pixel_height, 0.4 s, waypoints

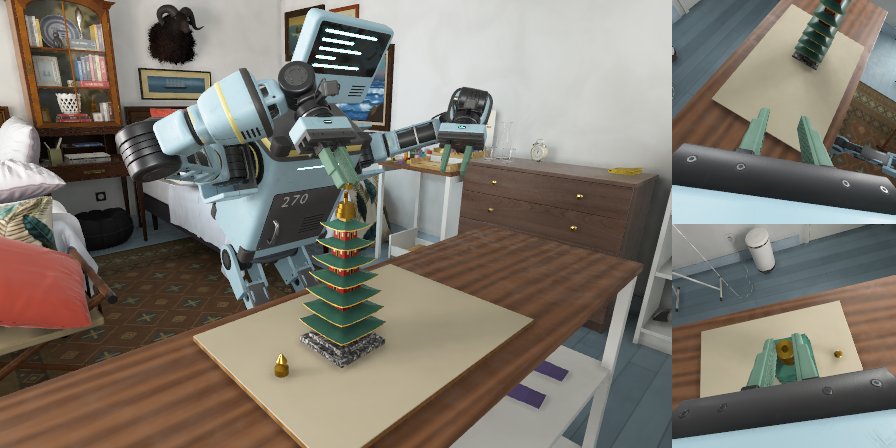R 21 139 731, 44 75 -50, -75 -1 -67, 21. L 290 163 1028, -32 74 -59, -88 0 47, 37. Base. Camera 477, 1 29 96, 100 -2 0

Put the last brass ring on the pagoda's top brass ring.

R345182332500500500493 L452167314
